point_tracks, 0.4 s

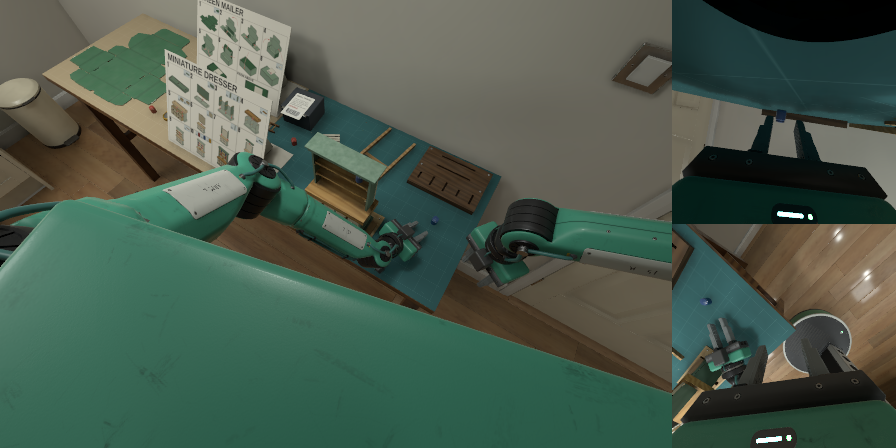R 305 100 672, 0 46 89, 37 83 -42, 50. L 247 18 921, 72 -28 63, -60 -71 37, 31. Base. Camera 851, 0 -47 -89
0: (501.1, 247.8, 0.565)
1: (466.1, 255.0, 0.687)
2: (484.0, 283.5, 0.657)
10: (393.4, 241.8, 0.845)
11: (411.9, 222.8, 0.930)
12: (423.8, 235.1, 0.911)
base: (0.000, 0.000, 0.000)

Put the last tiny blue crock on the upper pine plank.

0: (501.0, 247.7, 0.565)
1: (466.0, 255.0, 0.687)
2: (484.0, 283.5, 0.657)
10: (396.6, 239.8, 0.848)
11: (413.6, 220.0, 0.935)
12: (427.6, 234.4, 0.913)
